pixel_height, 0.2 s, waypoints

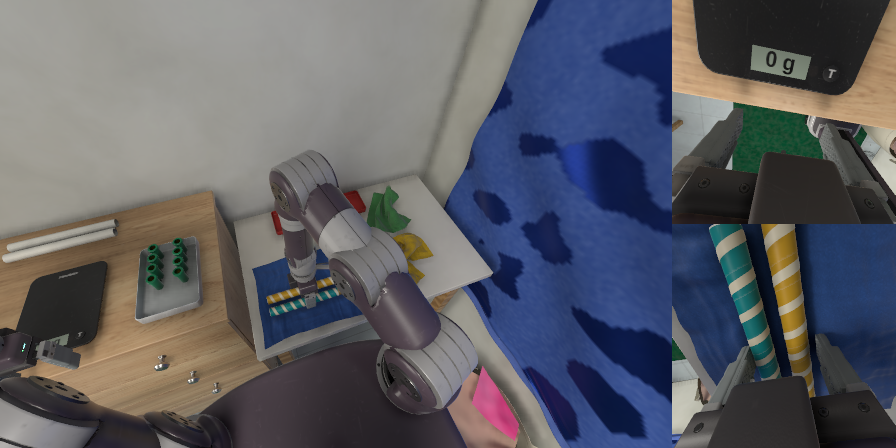R -86 806 365, 0 100 -1, -32 1 95, 73. L -575 614 112, 0 100 0, 94 0 34, 94. Base. Head -20 52. Camera 828, 0 79 61, 100 0 0

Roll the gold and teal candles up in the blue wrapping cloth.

R306291022501500500497 L042370215500500500500 B500500500
